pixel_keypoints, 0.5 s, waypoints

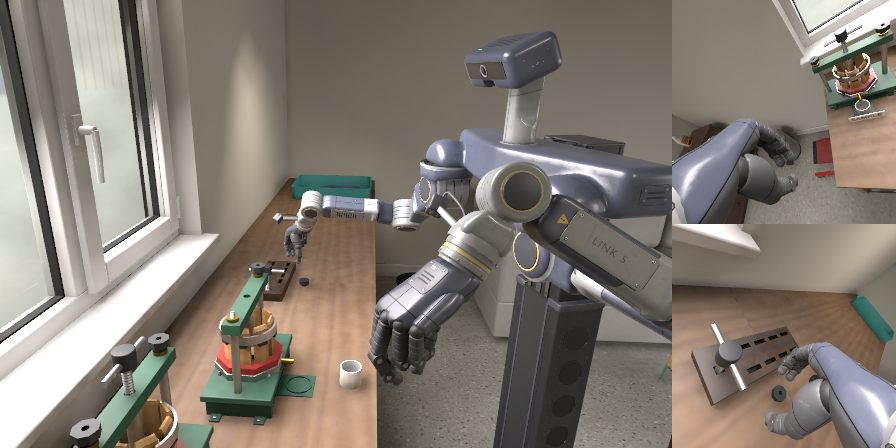R -141 109 1553, -1 95 31, -45 -28 85, 51, tips 15 14 125, 24 80 125, 6 80 125, -10 40 66, -21 39 59. L 83 170 546, -1 95 31, 93 -10 36, 16, tips 15 -31 125, 24 -63 125, 6 -63 125, -10 -41 66, -21 -39 60. Base. Camera 735, 1 -95 -31

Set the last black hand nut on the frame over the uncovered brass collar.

R467518563468570565467560561t500500500i500500500m500500500r500500500l500500500 L574573500579707499556714502t500499500i500500500m500499500r500500500l500500500 B500500500
